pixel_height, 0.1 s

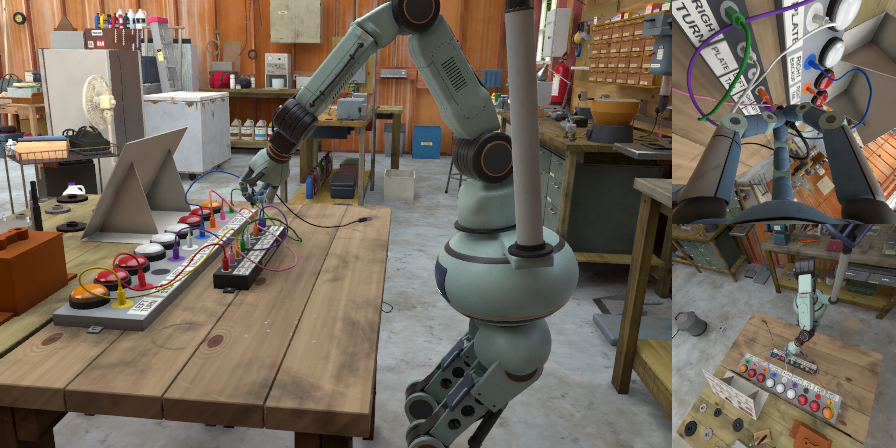R -193 315 1352, -43 77 46, -49 -63 60, 2, tips 0 -6 142, 10 1 144, -10 1 144. Base. Camera 464, 0 27 96, 100 -1 0

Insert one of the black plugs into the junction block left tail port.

R252216098505497501522t500518487i470488476m530487475
